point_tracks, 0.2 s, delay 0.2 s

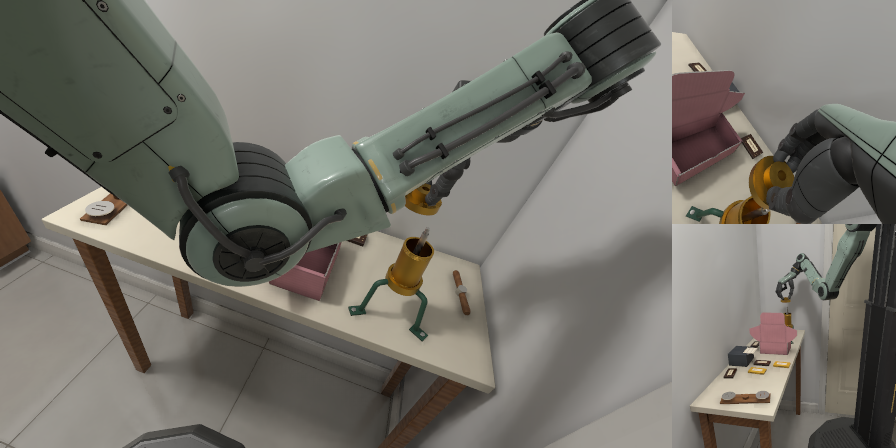R 152 -61 505, -19 76 62, -13 -64 75, 30, tips 19 33 148, 31 81 149, 8 81 149, -13 51 67. Base. Camera 555, 18 -76 -62
0: (458.6, 115.2, 0.431)
1: (432.1, 194.9, 0.487)
2: (421.5, 178.3, 0.524)
3: (0.019, 0.033, 0.148)
4: (0.031, 0.081, 0.149)
5: (0.008, 0.081, 0.149)
6: (-0.013, 0.051, 0.067)
base: (0.000, 0.000, 0.000)

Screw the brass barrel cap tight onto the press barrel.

0: (471.1, 138.9, 0.439)
1: (443.1, 211.9, 0.501)
2: (434.7, 199.4, 0.527)
3: (0.021, 0.053, 0.142)
4: (0.030, 0.071, 0.147)
5: (0.008, 0.072, 0.146)
